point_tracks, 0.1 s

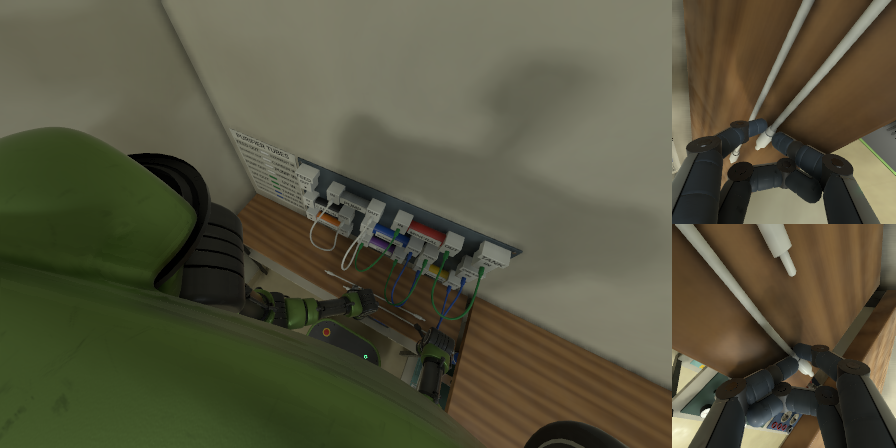R 406 478 912, 57 23 79, 69 -66 -31, 0, tips 0 6 138, 12 19 147, -12 -20 98. L 69 318 1002, -15 -10 98, 2 99 11, 0, tips 0 -4 140, 12 -26 147, -12 20 98. Base. Camera 1795, 0 -50 -87
0: (427.3, 346.4, 0.818)
1: (432.6, 341.7, 0.915)
2: (436.7, 339.3, 0.909)
3: (0.000, 0.006, 0.138)
4: (0.012, 0.019, 0.147)
5: (-0.012, -0.020, 0.098)
10: (357.2, 306.7, 0.884)
11: (350.5, 296.3, 1.003)
12: (350.4, 292.0, 1.001)
13: (0.000, -0.004, 0.140)
14: (0.012, -0.026, 0.147)
15: (-0.012, 0.020, 0.098)
base: (0.000, 0.000, 0.000)

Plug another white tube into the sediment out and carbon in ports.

0: (427.3, 346.6, 0.818)
1: (432.5, 342.0, 0.916)
2: (436.6, 339.6, 0.909)
3: (0.000, 0.020, 0.129)
4: (0.012, -0.010, 0.133)
5: (-0.012, -0.022, 0.098)
10: (357.0, 306.6, 0.886)
11: (350.2, 296.2, 1.005)
12: (350.2, 292.0, 1.003)
13: (0.000, -0.009, 0.134)
14: (0.012, -0.001, 0.141)
15: (-0.012, 0.022, 0.098)
